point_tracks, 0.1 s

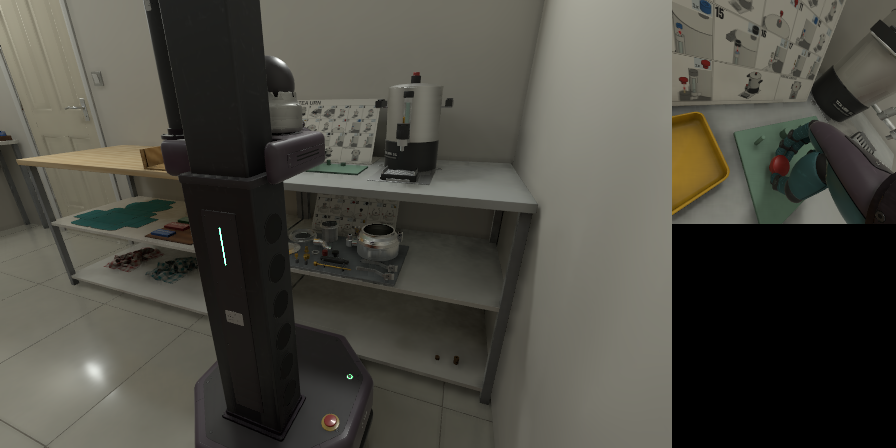R -94 -265 1285, 2 93 37, 95 -13 29, 23, tips 16 26 124, 24 64 125, 6 65 125, -10 41 62, -21 40 56. Base. Camera 1044, -2 -93 -37
0: (310.8, 128.2, 1.241)
1: (307.0, 159.0, 1.279)
2: (317.2, 158.2, 1.292)
3: (0.016, 0.026, 0.124)
4: (0.024, 0.064, 0.125)
5: (0.006, 0.065, 0.125)
6: (-0.010, 0.041, 0.062)
7: (-0.021, 0.040, 0.056)
base: (0.000, 0.000, 0.000)

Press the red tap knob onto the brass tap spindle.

0: (310.8, 127.5, 1.239)
1: (308.7, 158.2, 1.280)
2: (315.5, 157.7, 1.288)
3: (0.017, 0.046, 0.119)
4: (0.022, 0.054, 0.122)
5: (0.005, 0.054, 0.121)
6: (-0.010, 0.041, 0.059)
7: (-0.021, 0.040, 0.054)
